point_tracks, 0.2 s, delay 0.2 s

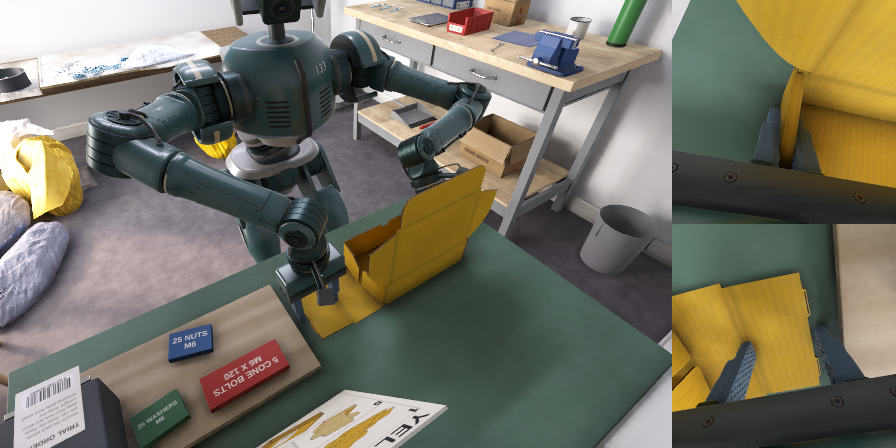R -35 151 680, 6 73 68, -84 41 -36, 61. L 246 39 782, 37 92 10, -83 38 -40, 9. Base. Camera 580, -1 -74 -67
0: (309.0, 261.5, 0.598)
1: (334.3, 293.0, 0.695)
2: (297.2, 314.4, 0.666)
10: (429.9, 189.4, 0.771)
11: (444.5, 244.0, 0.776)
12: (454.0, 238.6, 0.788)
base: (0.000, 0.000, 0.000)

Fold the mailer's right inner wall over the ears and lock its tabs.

0: (311.6, 257.4, 0.595)
1: (337.3, 289.1, 0.692)
2: (300.7, 310.5, 0.664)
10: (430.0, 190.7, 0.772)
11: (446.2, 244.3, 0.779)
12: (452.7, 240.6, 0.788)
